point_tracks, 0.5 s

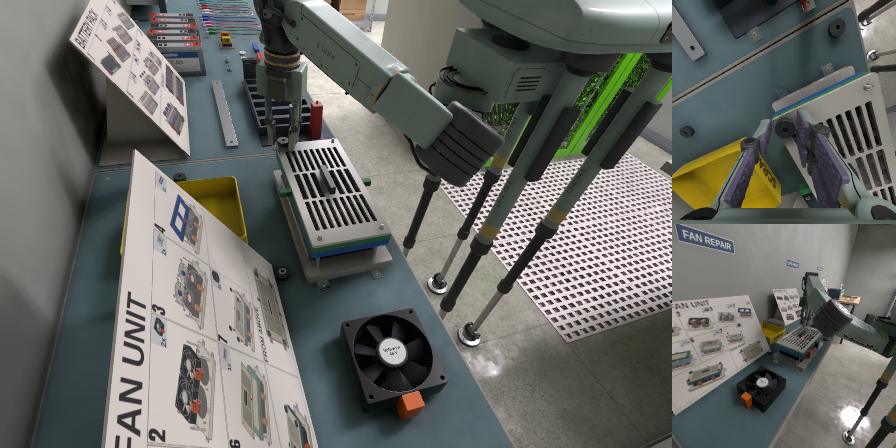R -111 -182 737, -10 71 70, 98 17 -4, 32. Base. Camera 513, 9 -71 -70
0: (281.4, 78.0, 0.654)
1: (269.7, 133.4, 0.738)
2: (293.9, 137.4, 0.736)
base: (0.000, 0.000, 0.000)

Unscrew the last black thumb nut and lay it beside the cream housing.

0: (281.4, 78.1, 0.653)
1: (278.3, 129.0, 0.753)
2: (285.4, 142.0, 0.721)
